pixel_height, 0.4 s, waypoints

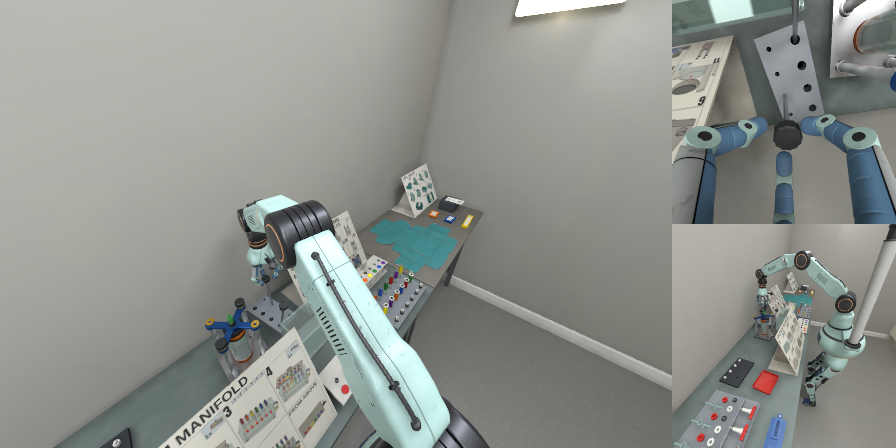R -256 602 596, 0 100 0, -99 0 -17, 39, tips 0 -27 146, 24 14 147, -24 14 147. Base. Camera 804, 0 53 85, 100 0 0

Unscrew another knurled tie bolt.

R262270240500506500501t500500500i501501500m500501500 B500500500
